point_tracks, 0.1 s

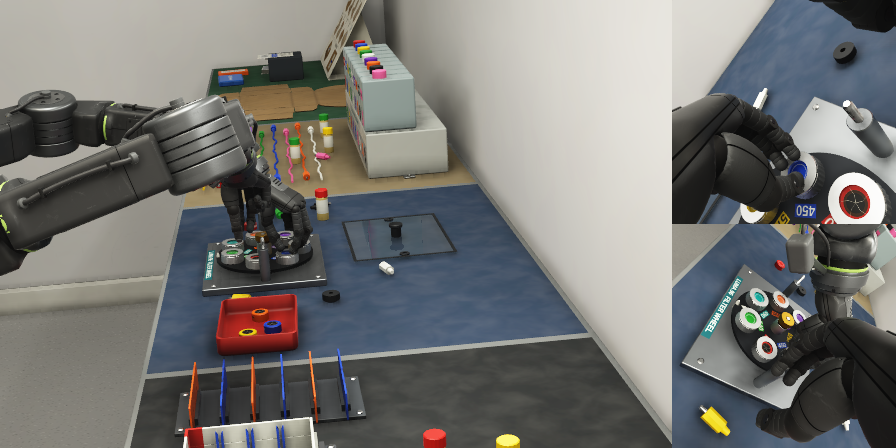R -141 8 1676, 7 95 29, 15 -30 94, 29, tips 12 19 105, 20 61 105, 5 61 105, -8 34 55, -18 32 50. L -80 35 1803, 8 95 29, -95 -1 30, 9, tips 12 -30 103, 20 -51 105, 5 -51 105, -8 -34 56, -17 -33 50. Base. Camera 604, -7 -95 -29
0: (233.1, 150.5, 1.641)
1: (237.1, 233.6, 1.653)
2: (244.6, 223.5, 1.699)
3: (0.012, 0.019, 0.105)
4: (0.020, 0.061, 0.105)
5: (0.005, 0.061, 0.105)
6: (-0.008, 0.034, 0.055)
7: (-0.018, 0.032, 0.050)
10: (278.6, 172.8, 1.768)
11: (277.1, 244.6, 1.808)
12: (294.1, 245.0, 1.799)
13: (0.012, -0.030, 0.103)
14: (0.020, -0.051, 0.105)
15: (0.005, -0.051, 0.105)
16: (-0.008, -0.034, 0.056)
17: (-0.017, -0.033, 0.050)
base: (0.000, 0.000, 0.000)

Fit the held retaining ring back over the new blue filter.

0: (234.6, 150.6, 1.643)
1: (238.3, 233.7, 1.654)
2: (246.0, 223.4, 1.702)
3: (0.013, 0.018, 0.105)
4: (0.020, 0.060, 0.105)
6: (-0.008, 0.034, 0.056)
7: (-0.017, 0.032, 0.050)
10: (279.7, 181.3, 1.773)
11: (273.0, 252.6, 1.815)
12: (298.7, 253.5, 1.802)
13: (0.013, -0.017, 0.106)
14: (0.021, -0.056, 0.106)
15: (0.006, -0.056, 0.106)
